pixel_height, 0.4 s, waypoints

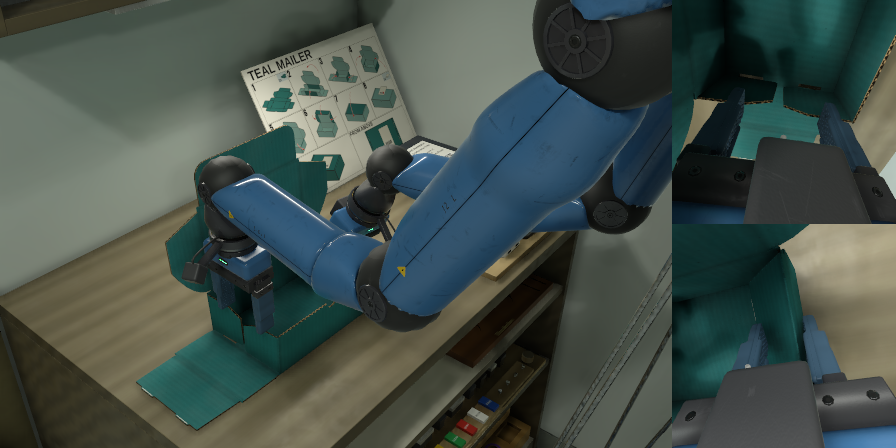R -10 715 1032, -39 89 22, 68 12 73, 38. L -144 691 864, 3 100 4, 74 1 -68, 76. Base. Camera 774, -1 53 85, 100 1 0

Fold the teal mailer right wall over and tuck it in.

R335265037527500488501 L245319066500500499501 B500500500
